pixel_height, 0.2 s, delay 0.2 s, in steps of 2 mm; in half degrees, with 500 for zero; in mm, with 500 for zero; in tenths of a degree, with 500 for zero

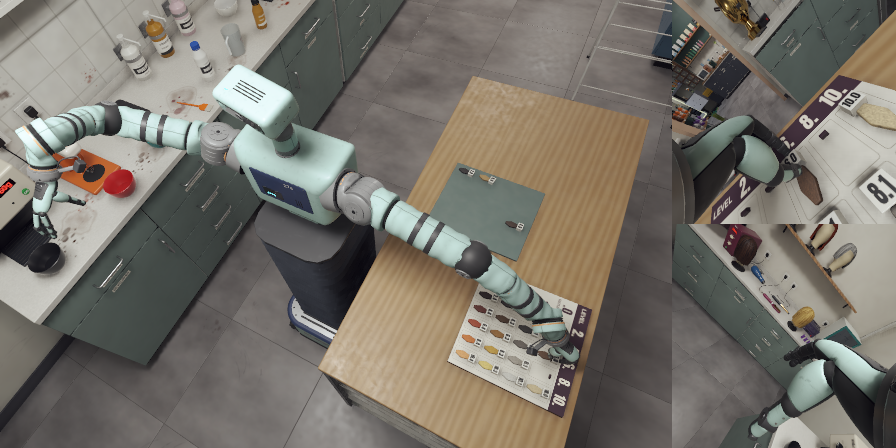R -746 784 513, 0 100 0, -48 0 -88, 81, tips 13 -10 103, 18 89 104, 3 90 105. L 486 1299 263, -6 100 0, -87 -5 49, 6, tips 14 -26 105, 13 -52 106, 6 -37 53. Base. Camera 2213, -10 86 50, 99 12 0

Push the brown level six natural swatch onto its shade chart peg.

R066218714 L557357459500500500505t500503500i500497500 B500500500
